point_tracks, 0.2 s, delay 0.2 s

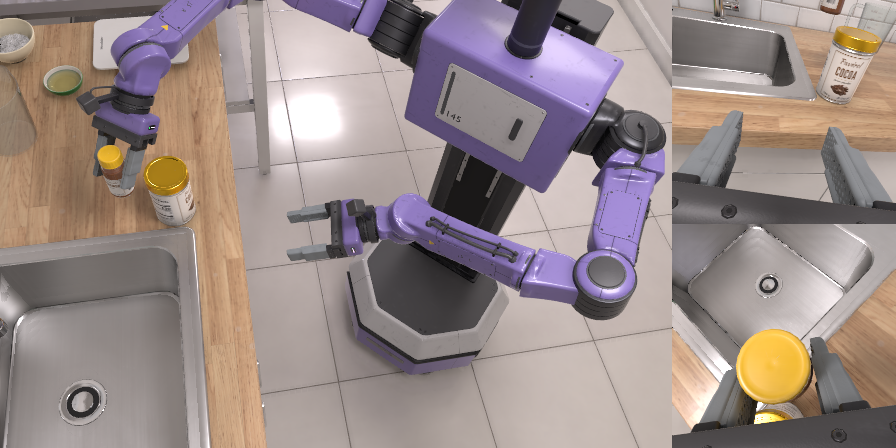R -383 -85 1074, -33 88 35, -89 -41 19, 46. L -76 21 1145, -98 14 17, -3 -85 53, 70. Camera 1079, 6 -53 -85
0: (128.4, 108.4, 1.032)
1: (129.4, 181.4, 1.067)
2: (98.0, 166.3, 1.080)
10: (357.8, 225.1, 1.125)
11: (293.9, 213.8, 1.169)
12: (293.9, 255.8, 1.122)

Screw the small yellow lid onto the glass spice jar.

0: (106.6, 128.1, 1.110)
1: (111.8, 194.9, 1.147)
2: (84.6, 185.9, 1.153)
10: (357.8, 225.2, 1.125)
11: (293.9, 213.9, 1.169)
12: (293.9, 255.9, 1.122)
